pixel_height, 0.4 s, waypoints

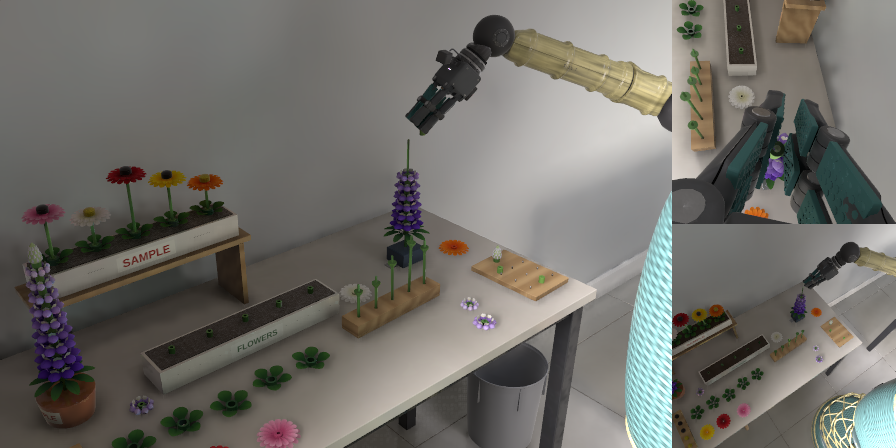R 172 510 1515, -67 71 -22, -30 0 95, 12. Camera 863, -1 45 89, 100 2 0

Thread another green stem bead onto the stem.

R407120347500505501497
